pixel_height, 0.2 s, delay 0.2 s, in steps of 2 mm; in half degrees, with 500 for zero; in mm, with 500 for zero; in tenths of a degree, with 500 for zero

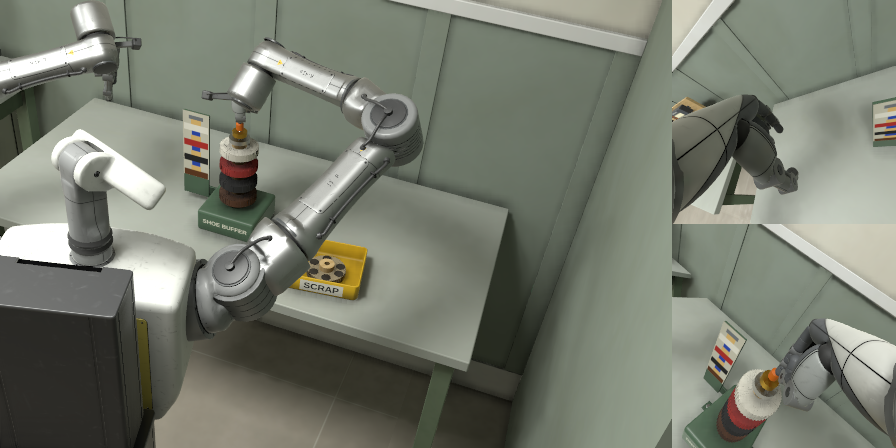R -125 888 1535, -7 96 28, 2 -28 96, 0, tips 23 48 87, 19 51 134, 7 47 80, -11 44 71. L -430 870 1591, 0 100 0, 15 0 -99, 41, tips 13 -11 130, 16 -91 131, 6 -47 80, -11 -43 71. Base. Camera 1929, 6 60 79, 99 -10 0

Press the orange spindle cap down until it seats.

R241117522499500500500t500500500i500499500m500500501r500500500 L111088529500500500499t500500500i500500500m500500500r500500500
